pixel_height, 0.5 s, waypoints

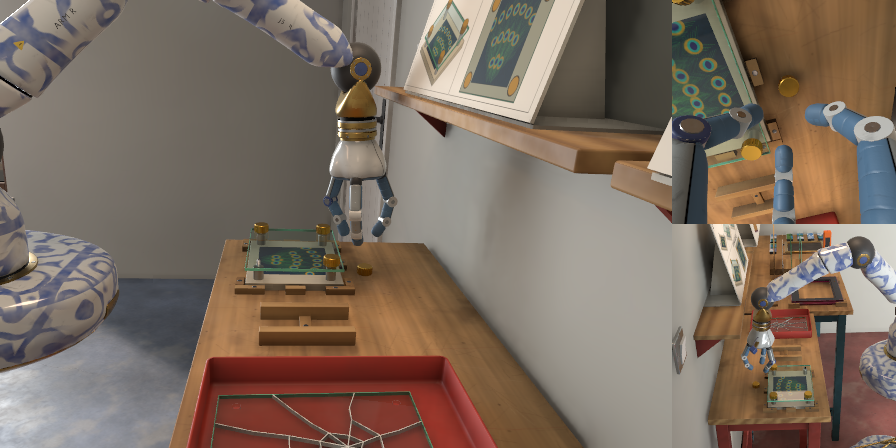R 52 262 841, 9 100 1, 79 -7 -61, 43, tips 0 -29 147, 25 15 146, -26 15 147. Base. Camera 342, 2 29 96, 100 -6 0

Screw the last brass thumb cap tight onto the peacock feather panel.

R365237064488376497501t500500500i501501500m500500500 B500500500
